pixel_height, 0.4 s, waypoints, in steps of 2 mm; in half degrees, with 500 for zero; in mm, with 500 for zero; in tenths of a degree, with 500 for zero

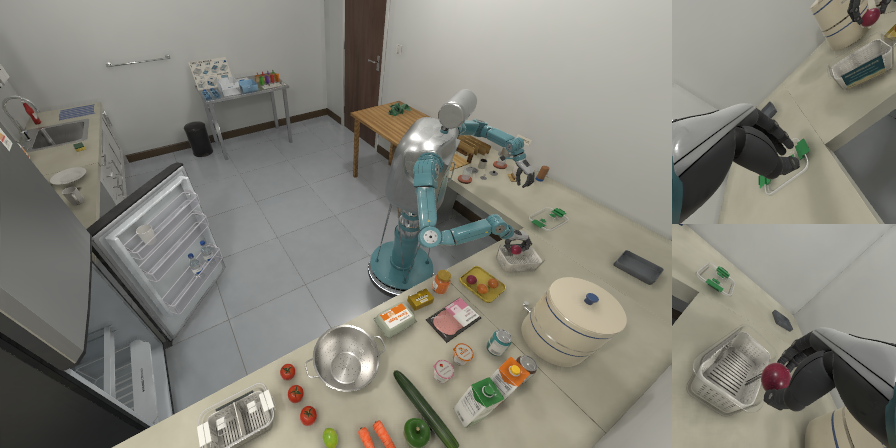R 822 1043 950, 26 96 -4, 97 -26 1, 40, tips 15 18 125, 22 74 125, 4 73 126. L 1024 991 1384, 8 99 -12, -53 14 84, 14, tips 15 -32 125, 21 -61 126, 4 -61 125. Base. Camera 1950, -1 68 73, 100 1 0

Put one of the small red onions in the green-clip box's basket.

R531246447499502499486t501513498i499491499m500494499 L521183479500500500501t500500500i500500500m500500500 B500500500
